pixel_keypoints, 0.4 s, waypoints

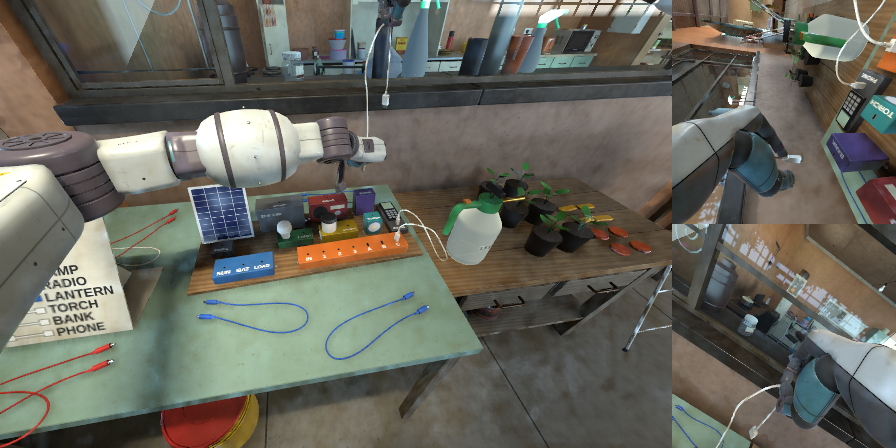R 118 -459 561, -5 53 85, -21 -84 51, 0, tips 24 49 134, 28 65 136, 9 56 79. L 80 -196 764, -12 -4 99, -96 25 -11, 11, tips 21 -36 153, 23 -80 155, 9 -54 93. Base. Camera 575, 0 -75 -66

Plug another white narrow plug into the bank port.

R565112500551205496549197503t501506497i501495497m500499500 L534391497t500500500i500500500m500500500 B500500500
